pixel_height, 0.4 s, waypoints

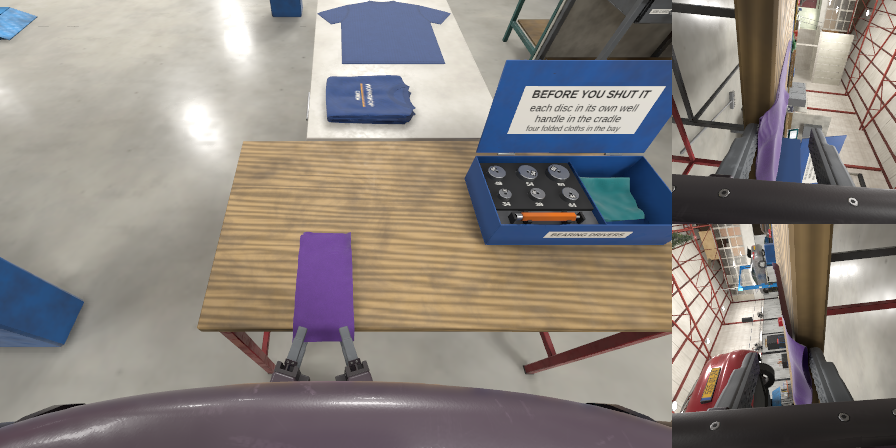R 20 735 180, -28 5 96, 0 100 -5, 48. L -77 735 180, 28 5 96, 0 -100 5, 48. Base. Head 0 56. Camera 748, 0 83 56, 100 0 0

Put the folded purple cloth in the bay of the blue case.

R344332022499500500500 L302332022498500499500 B500500500
